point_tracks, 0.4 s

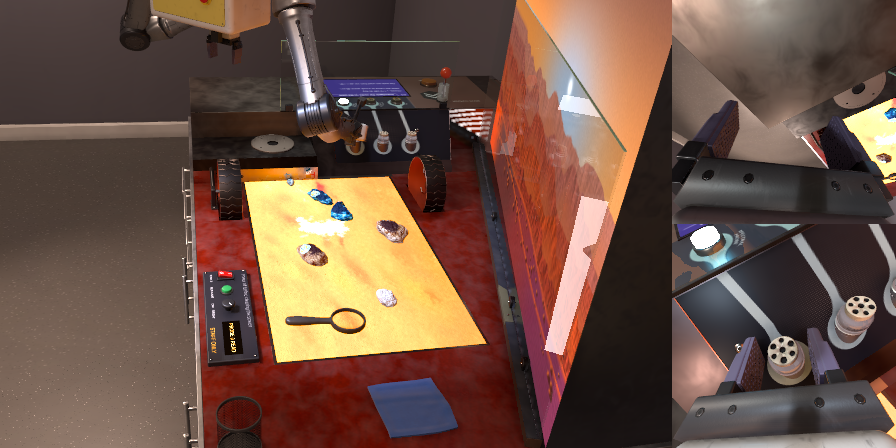R 67 -307 2269, 18 -4 98, 97 17 -17, 51. L -376 -566 2270, -6 86 50, 84 32 -44, 94. Base. Camera 1757, 6 -86 -50
0: (349.1, 128.8, 2.151)
1: (344.5, 130.5, 2.275)
2: (365.1, 133.7, 2.263)
10: (222.8, 19.5, 2.209)
11: (236.8, 59.1, 2.245)
12: (210.9, 52.1, 2.295)
base: (0.000, 0.000, 0.000)

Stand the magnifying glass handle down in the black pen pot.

0: (348.8, 127.3, 2.139)
1: (343.8, 129.0, 2.263)
2: (365.3, 132.3, 2.250)
